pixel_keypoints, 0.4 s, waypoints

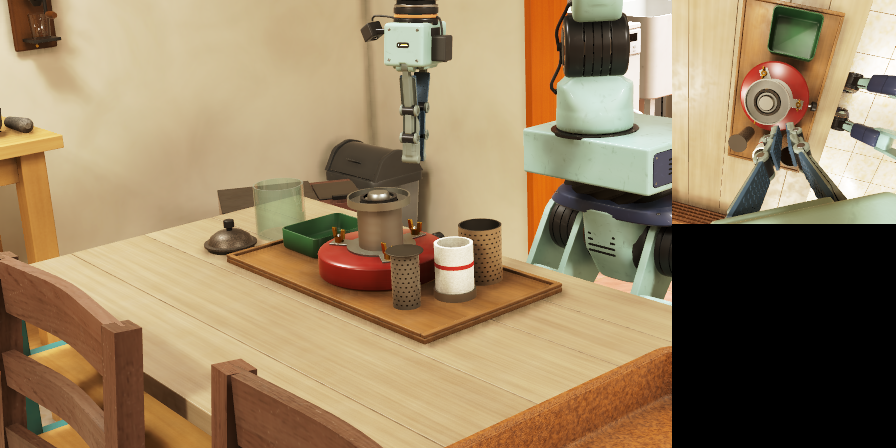R 115 -111 1569, 0 97 23, 43 -21 88, 11. Base. Camera 547, -7 -96 -29

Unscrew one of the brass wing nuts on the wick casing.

R585319539574437541588434535 B500500500
